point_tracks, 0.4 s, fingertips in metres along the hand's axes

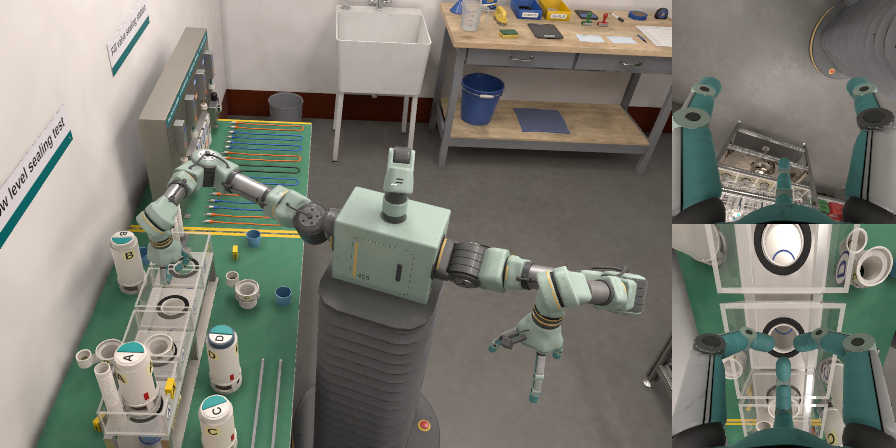R -472 140 1722, -5 63 78, 86 42 -29, 24, tips 0 -20 133, 18 10 132, -18 9 133. L 423 312 1327, -5 78 63, -81 -39 43, 142, tips 0 82 147, 71 -41 147, -71 -41 147. Base. Camera 1447, 5 -78 -63
0: (162.7, 246.7, 1.629)
1: (164.1, 268.3, 1.728)
2: (176.1, 275.3, 1.715)
3 thumb: (0.000, -0.020, 0.133)
4 index: (0.018, 0.010, 0.132)
5 middle: (-0.018, 0.009, 0.133)
10: (541.0, 327.9, 1.252)
11: (492.8, 346.6, 1.362)
12: (562.7, 382.9, 1.293)
13 thumb: (0.000, 0.082, 0.147)
14 index: (0.071, -0.041, 0.147)
15 middle: (-0.071, -0.041, 0.147)
base: (0.000, 0.000, 0.000)

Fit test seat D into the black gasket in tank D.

0: (156.3, 246.6, 1.617)
1: (156.5, 268.5, 1.716)
2: (171.4, 277.1, 1.699)
3 thumb: (0.000, -0.028, 0.133)
4 index: (0.025, 0.014, 0.133)
5 middle: (-0.025, 0.014, 0.133)
10: (541.1, 327.9, 1.252)
11: (492.9, 346.6, 1.362)
12: (562.8, 382.9, 1.293)
